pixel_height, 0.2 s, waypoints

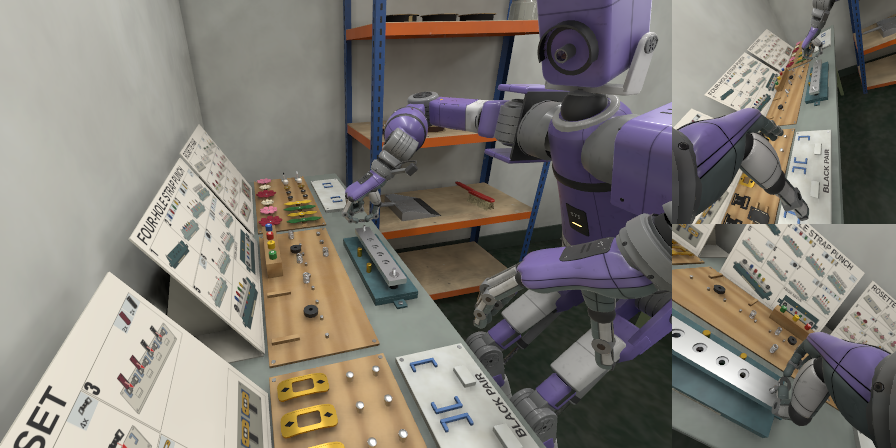R 55 411 821, -1 100 -1, -97 -1 -22, 8, tips 18 31 107, 18 62 108, 6 45 65, -10 42 57. L 227 292 294, 0 100 1, 75 1 -66, 96, tips 15 12 123, 21 -106 124, 4 -106 125, -13 -107 122. Base. Camera 478, -1 45 89, 100 3 0

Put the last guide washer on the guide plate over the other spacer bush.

R363224063500500499492t499504498i501493497m500499499r500500500 L541331186 B500500500
